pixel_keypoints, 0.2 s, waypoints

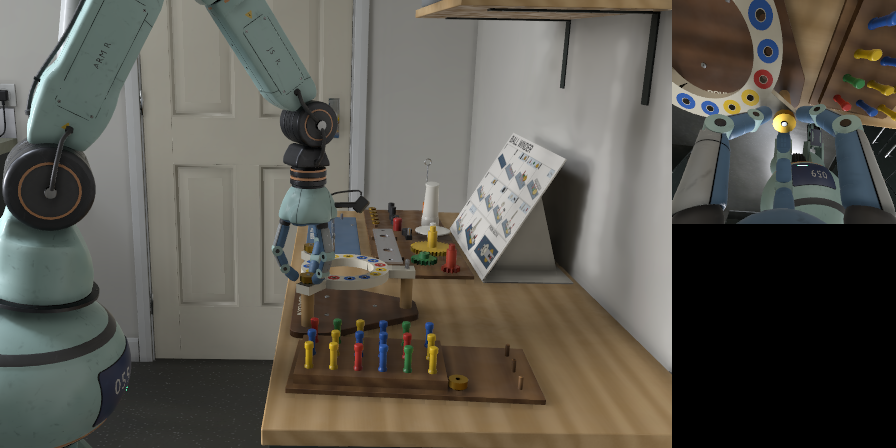R -47 81 1187, -1 97 25, -36 23 -90, 32, tips 0 -24 147, 21 12 146, -20 11 147. Base. Camera 485, 2 -97 -25

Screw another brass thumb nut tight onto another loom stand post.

R472467500470562503472579497t500498500i501501500m498501500 B500500500
